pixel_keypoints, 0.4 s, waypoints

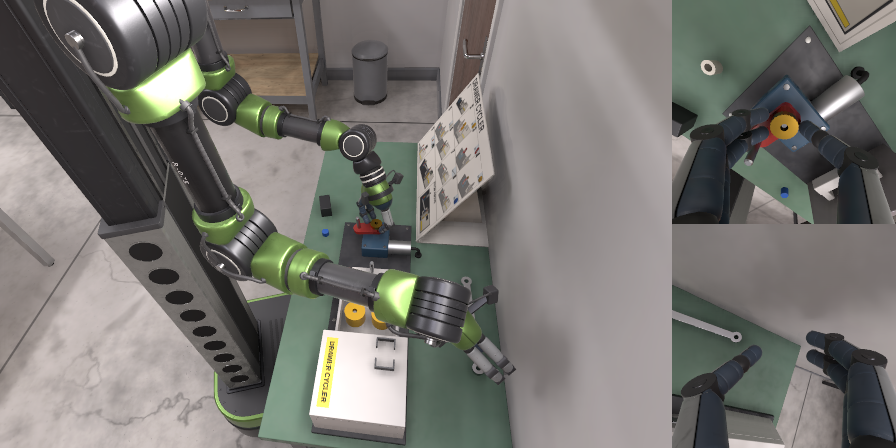R 266 231 702, 65 63 42, 24 35 -91, 48, tips 0 -33 145, 12 32 147, -12 32 147. L 105 -3 1066, 6 63 77, 58 61 -54, 32, tips 0 25 145, 12 -25 146, -12 -24 146. Base. Camera 901, -8 -64 -76

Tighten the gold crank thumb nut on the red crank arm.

R615642500639678503664719496t500500500i500500500m500500500 L539449499548506497532489499t500500500i500500500m500500500 B500500500
